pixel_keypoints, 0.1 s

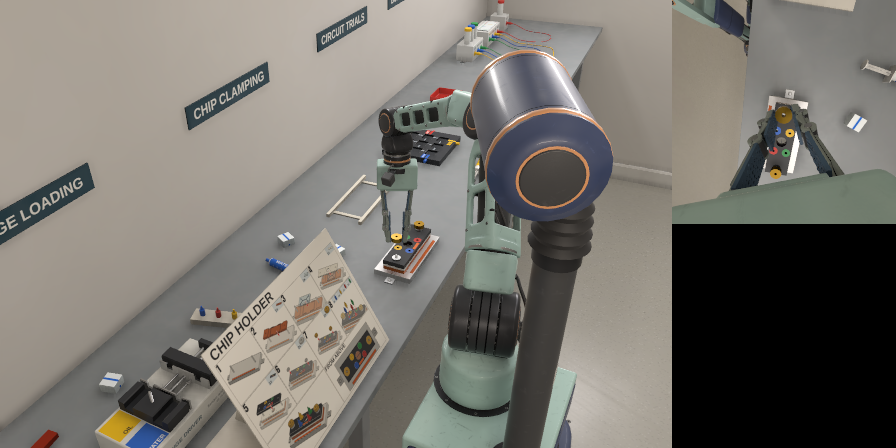R 150 21 1569, 3 92 39, -100 0 8, 27. Base. Camera 1011, -4 -84 -55

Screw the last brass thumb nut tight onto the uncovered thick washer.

R559447502566515502550515501 B500500500
